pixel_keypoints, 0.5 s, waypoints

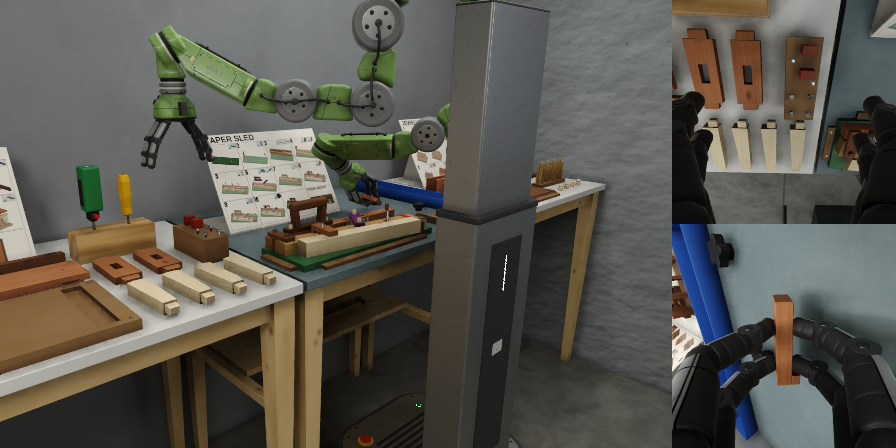R 110 -88 1733, 55 58 60, -58 78 -22, 9, tips 18 -13 146, 18 12 146, -18 11 146, -18 -13 147. L -376 -155 1240, -1 96 27, 73 -18 66, 126, tips 18 74 147, 18 -74 147, -18 -74 147, -18 74 147. Base. Camera 436, 1 -96 -27

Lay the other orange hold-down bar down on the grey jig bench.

R512437498533466498530472499t500511496i500485494m500485493r500516493 L339325500 B500500500
